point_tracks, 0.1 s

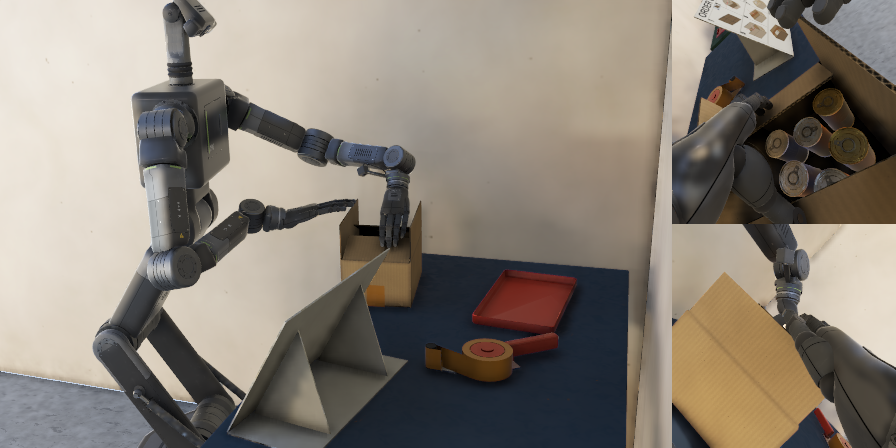R -16 28 2120, 71 66 25, 68 -73 -1, 29, tips 56 104 74, 27 143 97, 5 153 102, -18 145 97, -40 123 85. L 147 41 2148, 4 95 30, 21 -30 93, 96, tips 15 36 106, 21 -130 107, 4 -131 108, -13 -131 104, -31 -125 84. Base. Camera 1592, -4 -95 -30
0: (296.8, 204.0, 2.090)
1: (322.8, 240.2, 2.120)
2: (335.3, 226.8, 2.120)
3: (0.056, 0.104, 0.074)
4: (0.027, 0.143, 0.097)
5: (0.005, 0.153, 0.102)
6: (-0.018, 0.145, 0.097)
7: (-0.040, 0.123, 0.085)
10: (388.0, 195.4, 2.112)
11: (391.9, 231.3, 2.202)
12: (385.6, 244.8, 2.094)
13: (0.015, 0.036, 0.106)
14: (0.021, -0.130, 0.107)
15: (0.004, -0.131, 0.108)
16: (-0.013, -0.131, 0.104)
17: (-0.031, -0.125, 0.084)
base: (0.000, 0.000, 0.000)

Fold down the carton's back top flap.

0: (297.2, 208.7, 2.094)
1: (323.1, 244.9, 2.125)
2: (335.6, 231.4, 2.124)
3: (0.056, 0.104, 0.075)
4: (0.027, 0.143, 0.098)
5: (0.004, 0.154, 0.101)
6: (-0.017, 0.145, 0.098)
7: (-0.040, 0.122, 0.086)
10: (387.9, 205.6, 2.122)
11: (391.9, 240.9, 2.212)
12: (385.6, 254.8, 2.104)
13: (0.014, 0.036, 0.107)
16: (-0.013, -0.131, 0.105)
